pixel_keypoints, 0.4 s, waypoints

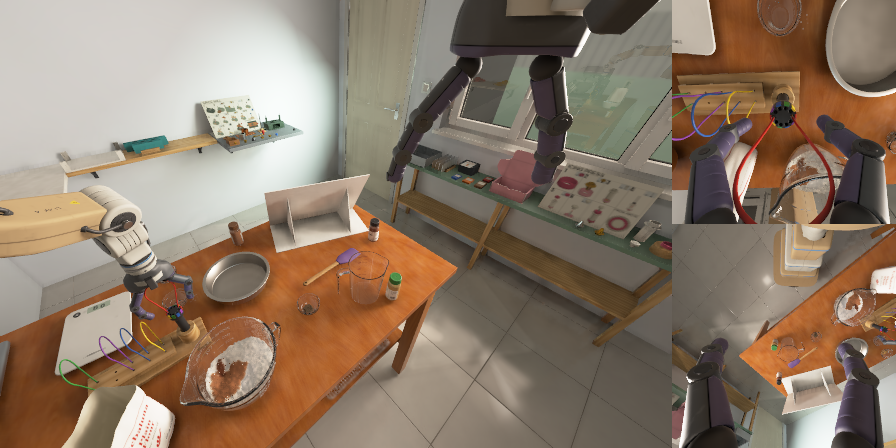R 134 -54 249, 0 79 61, -100 -2 2, 126, tips 0 -74 146, 0 74 147. L -427 207 638, 0 78 62, 76 -40 51, 76, tips 0 47 146, 0 -46 147. Base. Head 1 38. Camera 724, 0 -79 -62

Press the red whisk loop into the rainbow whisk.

R685186505i500500500 L301550442343584455305620440t500500500i500500500 B500500500
